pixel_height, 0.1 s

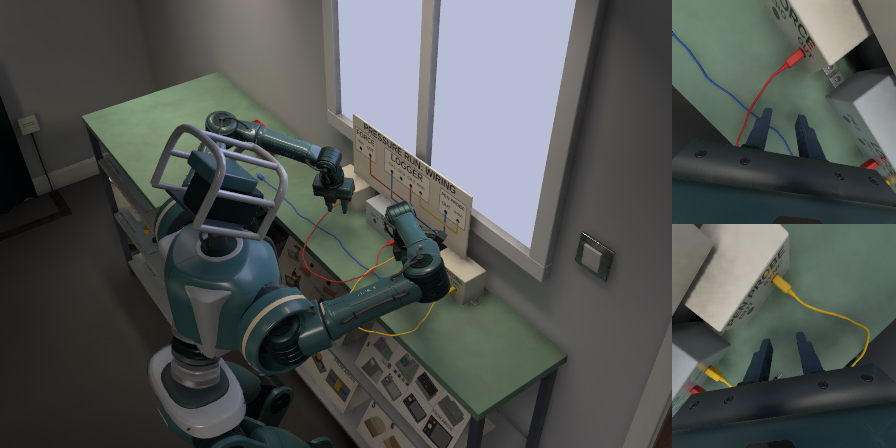R 174 1295 1350, 26 96 -2, -6 -1 -100, 34. L -41 1295 1646, 8 97 24, 96 -1 -28, 34. Base. Camera 1371, -2 64 77, 100 3 0

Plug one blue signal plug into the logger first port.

R413273074500514500500 L324200074500485500500 B500500500
